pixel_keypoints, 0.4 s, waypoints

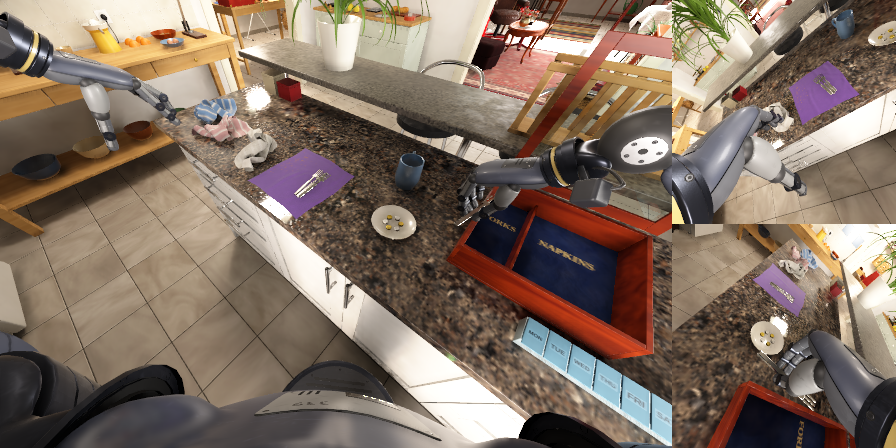R 271 -24 449, 0 62 79, -73 -54 42, 5, tips 15 35 125, 21 57 125, 4 54 125, -12 51 121, -28 53 109. L -373 -182 437, 0 62 79, -60 63 -49, 96, tips 15 12 123, 21 -106 124, 4 -106 125, -13 -107 122, -28 -104 102. Base. Head 6 52. Camera 484, 0 -62 -78

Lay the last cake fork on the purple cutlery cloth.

R570372659561446633554441624t498515495i499493497m501493497r500498499l500501500 L257249501277380500338342500 B500500500 E499500
